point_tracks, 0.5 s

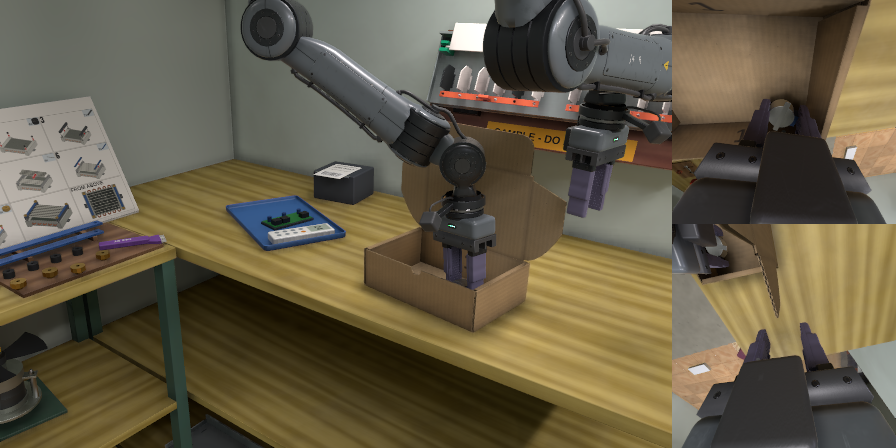R 387 -30 981, -5 94 35, 72 -21 66, 45. L 213 101 1049, 7 96 28, 56 19 -81, 39. Base. Camera 512, 0 -94 -35
0: (599.8, 126.8, 0.938)
1: (575.0, 207.5, 0.959)
2: (594.4, 199.4, 1.002)
10: (462.5, 214.3, 1.016)
11: (476.7, 288.9, 1.025)
12: (451.0, 279.2, 1.073)
base: (0.000, 0.000, 0.000)

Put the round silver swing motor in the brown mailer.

0: (600.0, 126.9, 0.938)
1: (575.1, 207.6, 0.959)
2: (594.6, 199.5, 1.002)
10: (461.0, 232.7, 1.028)
11: (477.4, 307.1, 1.033)
12: (447.8, 295.1, 1.089)
